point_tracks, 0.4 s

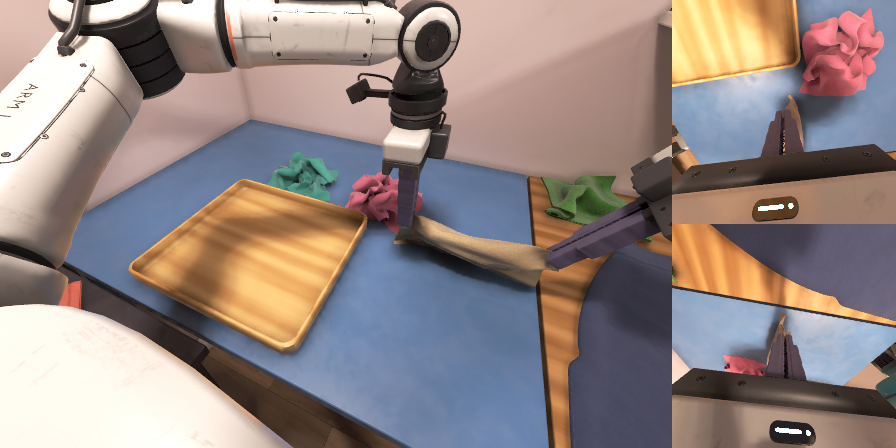R 322 46 401, -35 53 77, -42 65 -64, 3. L 119 -14 474, 10 73 67, 42 -64 64, 3. Base. Head 32 42. Camera 398, 0 -74 -67
0: (662.6, 207.2, 0.309)
1: (557.4, 249.6, 0.408)
2: (558.8, 260.8, 0.394)
10: (411.0, 151.1, 0.393)
11: (406.8, 210.8, 0.481)
12: (403.2, 219.4, 0.466)
base: (0.000, 0.000, 0.000)
head: (0.558, 0.733)

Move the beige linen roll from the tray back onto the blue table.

0: (653.1, 241.2, 0.308)
1: (549.9, 276.9, 0.406)
2: (551.0, 287.7, 0.393)
10: (402.4, 176.9, 0.392)
11: (399.3, 233.3, 0.479)
12: (396.0, 241.1, 0.466)
head: (0.561, 0.733)
